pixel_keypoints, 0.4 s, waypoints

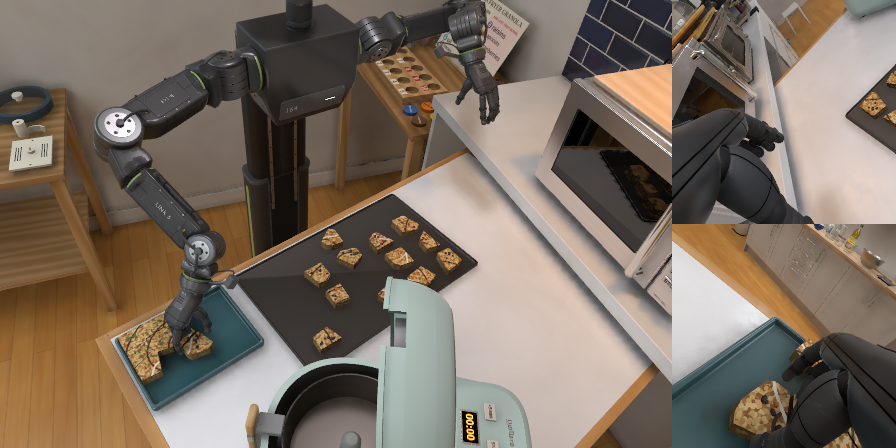R -298 243 1079, 11 80 59, -66 50 -56, 37, tips 13 5 104, 13 73 105, 5 37 61, -8 33 54, -18 33 48. L 340 -284 1287, -6 71 70, -53 -62 58, 81, tips 13 10 103, 18 -89 104, 3 -90 105, -11 -90 102, -24 -88 86. Base. Camera 991, 5 -70 -71

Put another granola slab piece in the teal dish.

R363595493386633507373668496t500500500i500500500m500500501r500500502l500500501 L646264500 B500500500
